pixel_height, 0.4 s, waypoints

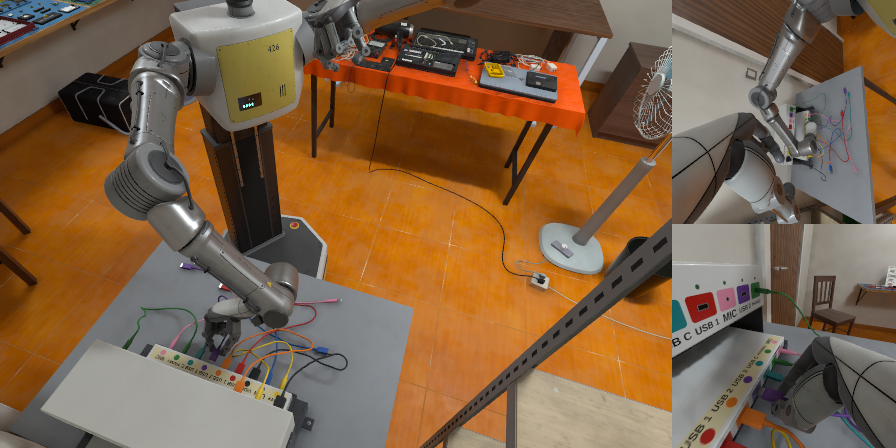R -238 862 345, -20 85 -50, -95 -5 30, 2, tips 17 39 133, 17 64 135, 7 48 68, -11 46 60. L 37 357 719, 31 86 -40, 87 -8 49, 17, tips 16 -28 122, 17 -74 123, 7 -47 80, -11 -44 71. Base. Camera 923, 3 76 65, 100 -4 0

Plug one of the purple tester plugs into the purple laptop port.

R217349061500499500498t512526489i505474488m500499501r500500500 L346066567500500500500t500499500i500500500m500499500r500500500 B500500500
